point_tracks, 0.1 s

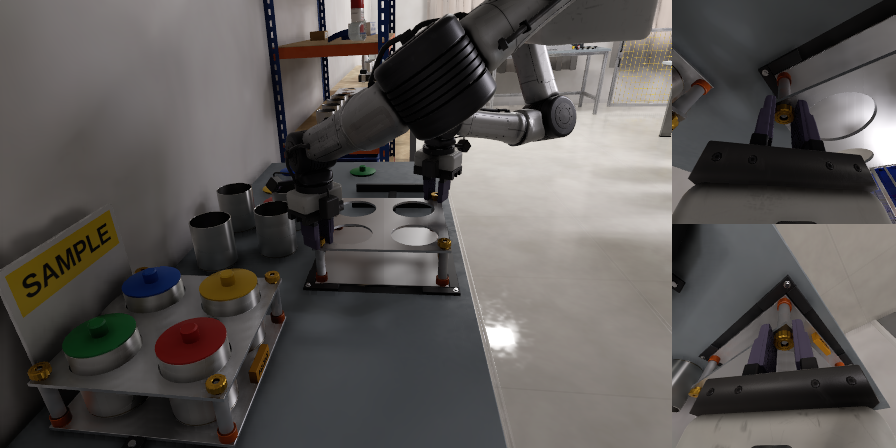R 234 -69 1003, 6 90 43, 79 22 -57, 23. L -34 27 826, 5 90 42, 72 -33 61, 23. Base. Camera 471, -5 -90 -42
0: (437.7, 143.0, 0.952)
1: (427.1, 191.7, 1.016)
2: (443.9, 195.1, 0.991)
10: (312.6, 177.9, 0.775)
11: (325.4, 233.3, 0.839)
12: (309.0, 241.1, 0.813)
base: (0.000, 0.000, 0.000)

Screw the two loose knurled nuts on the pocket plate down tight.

0: (437.8, 142.7, 0.951)
1: (431.4, 192.5, 1.007)
2: (439.3, 194.0, 0.996)
10: (312.5, 178.1, 0.774)
11: (322.3, 236.6, 0.827)
12: (312.1, 238.2, 0.823)
